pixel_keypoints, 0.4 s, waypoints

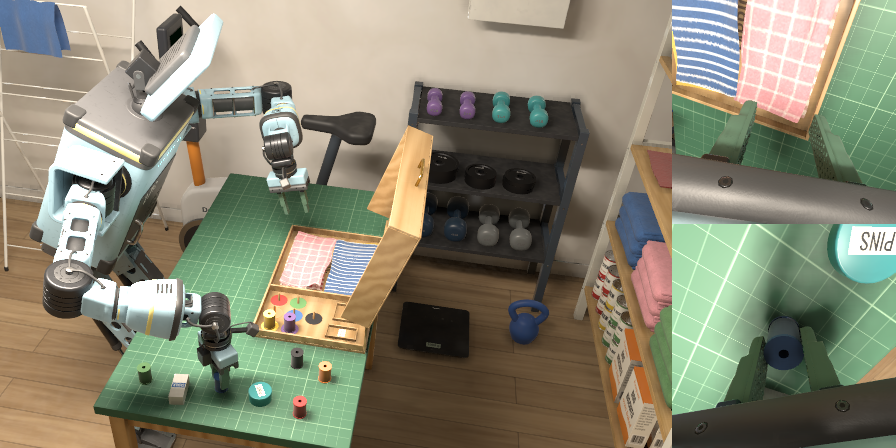R -273 365 1632, -3 82 58, 58 49 -66, 31. L -116 -45 2020, 21 82 53, -96 8 25, 50. Base. Camera 1280, 4 -82 -57

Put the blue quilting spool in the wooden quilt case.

R380664492380710491388728494 L450423500 B500500500
